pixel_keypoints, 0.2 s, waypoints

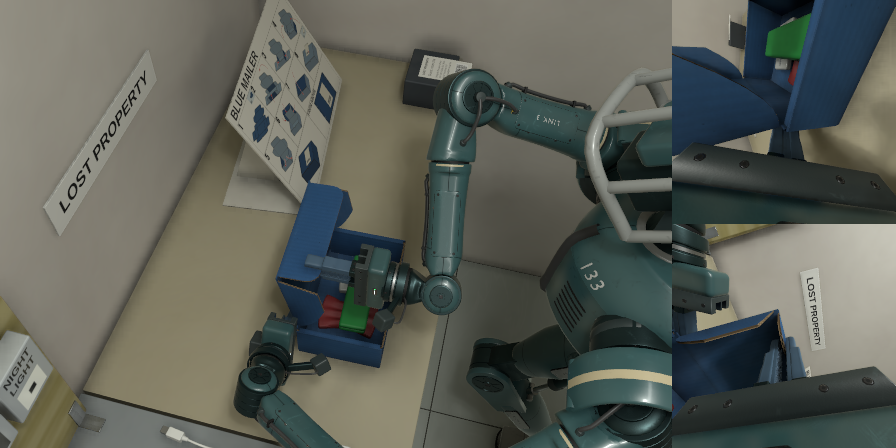R -36 66 1115, -97 -20 15, 0 -59 -80, 8. L -76 169 1236, 22 -42 88, -12 89 45, 0. Base. Camera 1150, 0 -60 -80

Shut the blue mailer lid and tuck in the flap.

R548584501476567503475551499 L437698500456646500457632500 B500500500
